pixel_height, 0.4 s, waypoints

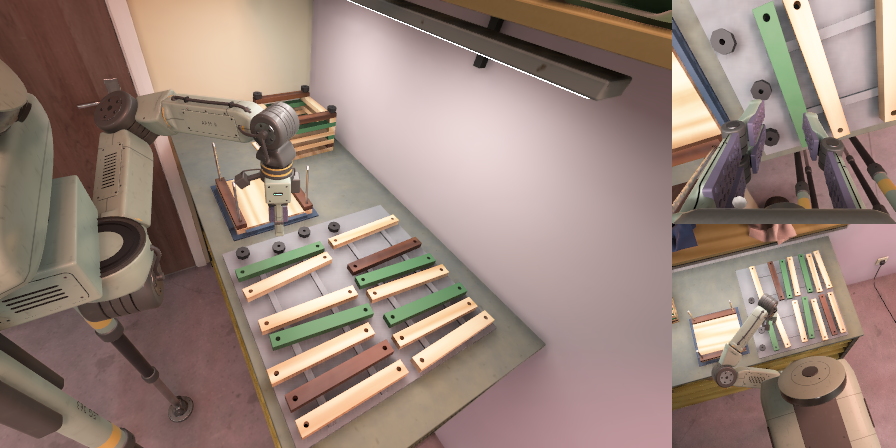R -86 518 532, -1 100 1, 17 1 -99, 37. Base. Camera 674, 7 69 72, 100 -10 0

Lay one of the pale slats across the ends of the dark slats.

R293262066500450500500 B500500500
